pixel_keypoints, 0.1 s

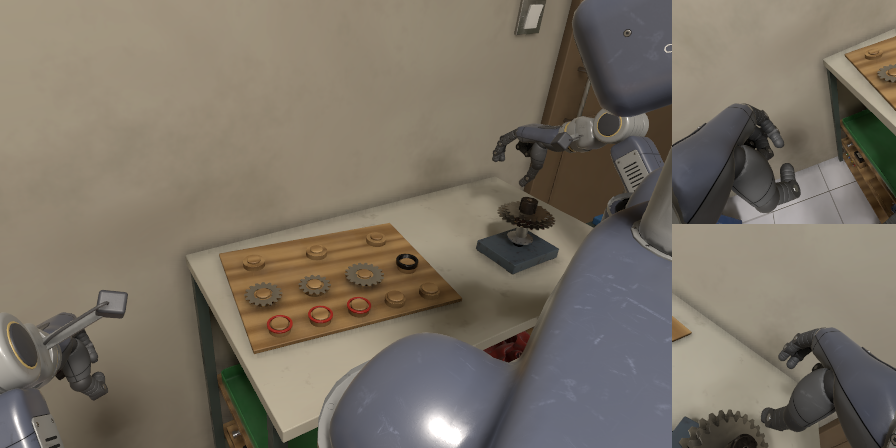R 377 -120 1061, -24 63 74, -50 -73 46, 61, tips 15 8 125, 23 85 126, 7 82 125, -10 41 66, -21 39 60. L -303 189 629, 17 69 70, 53 54 -66, 11, tips 17 -28 107, 18 -65 108, 6 -44 74, -10 -40 66, -21 -39 60. Base. Camera 1405, 4 -86 -51

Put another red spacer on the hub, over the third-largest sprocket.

R690353473673439474649404473t500502500i500496500m500498500l500500500 L206642499265735497259705502t500500500i500500500m500500500r500500500l500500500 B500500500
